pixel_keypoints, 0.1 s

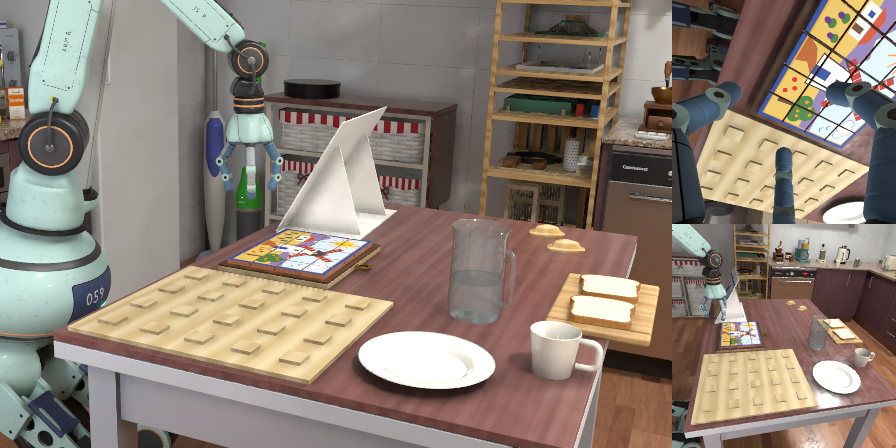R -170 -75 1699, 0 97 26, 92 10 -38, 80, tips 0 -49 147, 42 24 147, -42 24 146. Base. Camera 527, 4 -96 -26

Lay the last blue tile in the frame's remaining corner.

R419325515390410509446416522t500489500i510506500m490506500
